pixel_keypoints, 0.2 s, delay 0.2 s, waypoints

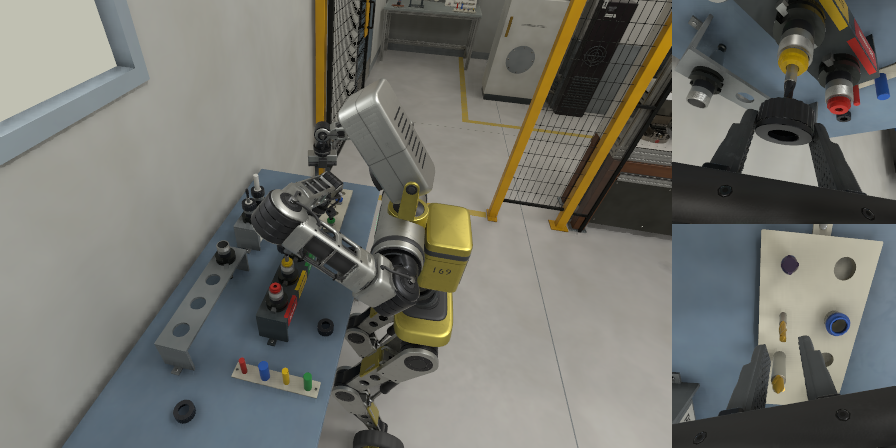R -56 -186 1503, -3 75 66, 100 -3 8, 28. L -141 53 1037, -59 74 33, 39 62 -69, 49. Base. Camera 980, 3 -75 -66

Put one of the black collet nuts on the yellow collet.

R485392500 L473497529453553532448533524 B500500500
